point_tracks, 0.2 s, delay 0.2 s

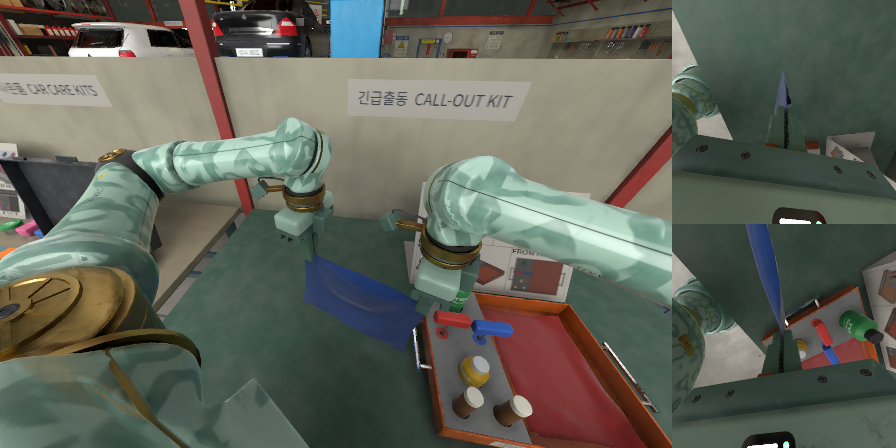R 146 133 374, 1 79 61, 47 -55 69, 3. L -52 59 455, 0 79 62, 50 -53 68, 3. Base. Head 40 38. Camera 560, 0 -79 -62
0: (443.1, 251.7, 0.301)
1: (421.1, 308.2, 0.366)
2: (423.7, 297.5, 0.382)
10: (304.4, 201.9, 0.381)
11: (312.6, 248.5, 0.462)
12: (306.2, 255.4, 0.447)
base: (0.000, 0.000, 0.000)
head: (0.698, 0.663)

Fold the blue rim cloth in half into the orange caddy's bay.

0: (478.5, 241.5, 0.227)
1: (439.6, 313.8, 0.294)
2: (449.0, 303.2, 0.306)
10: (336.5, 163.0, 0.359)
11: (340.9, 219.9, 0.439)
12: (331.1, 224.7, 0.427)
